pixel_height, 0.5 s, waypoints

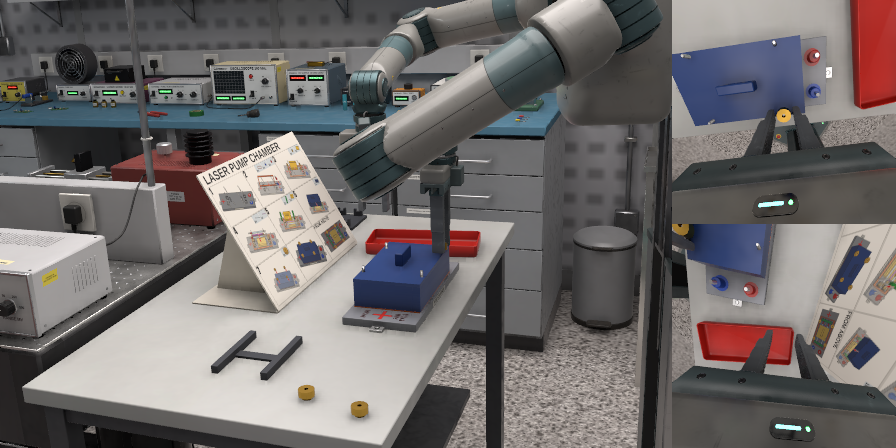R 56 513 1787, 0 100 0, -95 1 31, 42. L 179 542 1591, 0 100 0, 34 0 94, 33. Base. Camera 633, -2 29 96, 100 5 0

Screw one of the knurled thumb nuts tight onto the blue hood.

R373204120500500500500 L440243090500498500488 B500500500
